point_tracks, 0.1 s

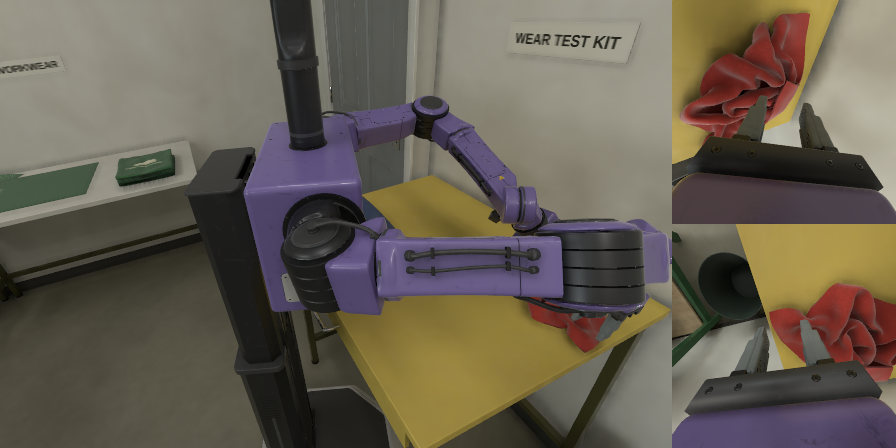R 527 206 719, 6 80 59, -37 -53 76, 45. L 519 64 843, 67 50 55, 61 -79 -4, 46. Base. Camera 1502, -8 -84 -53
0: (614.6, 281.8, 0.648)
1: (605.6, 335.0, 0.695)
2: (576.2, 311.3, 0.744)
10: (531.6, 225.0, 0.777)
11: (558.6, 238.8, 0.841)
12: (541.0, 260.3, 0.844)
base: (0.000, 0.000, 0.000)

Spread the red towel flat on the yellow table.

0: (614.7, 284.7, 0.654)
1: (605.1, 337.1, 0.701)
2: (575.8, 313.4, 0.750)
10: (533.6, 228.0, 0.780)
11: (562.8, 241.2, 0.840)
12: (543.5, 262.0, 0.848)
